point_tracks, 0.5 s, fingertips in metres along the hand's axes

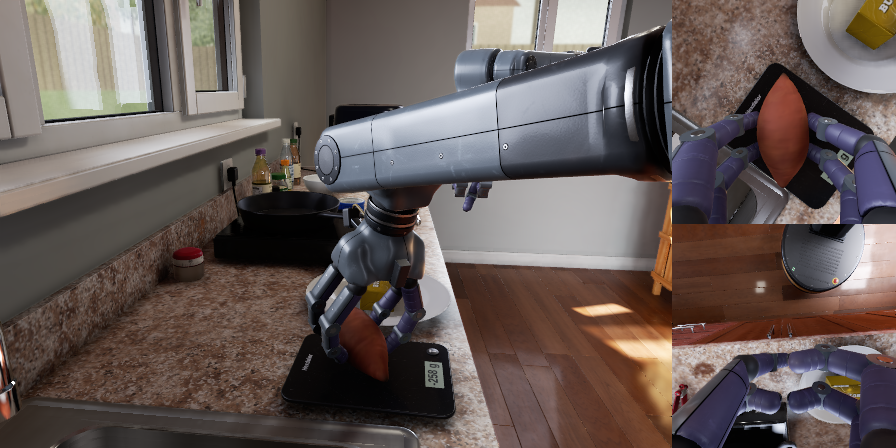R 276 -43 983, -1 96 27, -17 27 -95, 0, tips 0 0 176, 22 14 130, -22 13 130, -22 -13 130. L 30 151 637, -18 86 49, 90 -6 43, 52, tips 22 35 176, 22 -36 176, -22 -34 176, -22 36 175. Camera 390, 0 -96 -28
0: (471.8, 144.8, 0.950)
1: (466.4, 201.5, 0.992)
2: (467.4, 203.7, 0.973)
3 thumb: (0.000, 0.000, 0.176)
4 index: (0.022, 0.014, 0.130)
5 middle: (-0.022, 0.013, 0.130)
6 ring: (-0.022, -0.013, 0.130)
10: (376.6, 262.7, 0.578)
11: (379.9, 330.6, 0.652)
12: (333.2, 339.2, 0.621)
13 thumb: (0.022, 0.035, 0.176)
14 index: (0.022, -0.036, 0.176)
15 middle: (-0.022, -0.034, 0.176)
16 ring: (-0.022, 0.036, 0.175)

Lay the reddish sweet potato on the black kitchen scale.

0: (471.2, 145.1, 0.951)
1: (465.9, 201.7, 0.993)
2: (466.9, 203.9, 0.974)
4 index: (0.022, 0.014, 0.131)
10: (377.5, 274.4, 0.582)
11: (382.5, 340.6, 0.656)
12: (333.9, 350.4, 0.624)
13 thumb: (0.022, 0.037, 0.176)
14 index: (0.022, -0.039, 0.176)
15 middle: (-0.022, -0.037, 0.176)
16 ring: (-0.022, 0.038, 0.176)
